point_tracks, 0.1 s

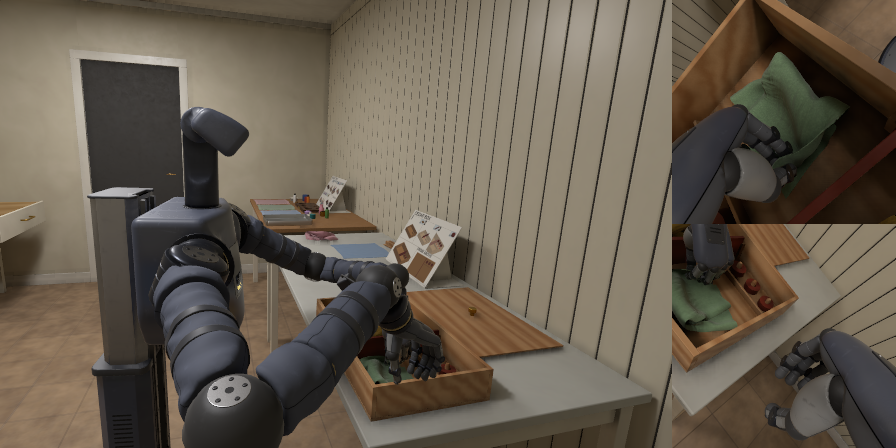R 131 279 747, -4 98 21, 79 -10 61, 29, tips 15 25 124, 21 69 125, 5 69 125, -12 69 121, -28 71 109. L 143 364 1074, -7 89 46, -9 -46 88, 0, tips 16 -43 122, 22 -54 126, 3 -52 124, -12 -48 122, -28 -49 109. Base. Camera 605, 4 -98 -21
0: (410.1, 312.1, 0.722)
1: (395.9, 375.8, 0.732)
2: (413.4, 367.4, 0.762)
3: (0.015, 0.025, 0.124)
4: (0.021, 0.069, 0.125)
5: (0.005, 0.069, 0.125)
6: (-0.012, 0.069, 0.121)
7: (-0.028, 0.071, 0.109)
10: (394.0, 323.5, 1.019)
11: (387.0, 355.0, 1.082)
12: (388.6, 360.6, 1.065)
13: (0.016, -0.043, 0.122)
14: (0.022, -0.054, 0.126)
15: (0.003, -0.052, 0.124)
16: (-0.012, -0.048, 0.122)
17: (-0.028, -0.049, 0.109)
base: (0.000, 0.000, 0.000)

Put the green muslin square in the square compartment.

0: (410.0, 312.1, 0.722)
1: (395.9, 375.7, 0.733)
2: (413.4, 367.4, 0.762)
6: (-0.013, 0.069, 0.122)
10: (394.6, 322.4, 1.022)
11: (388.4, 356.2, 1.078)
12: (389.9, 361.5, 1.060)
13: (0.020, -0.073, 0.106)
14: (0.019, -0.033, 0.115)
15: (0.005, -0.044, 0.120)
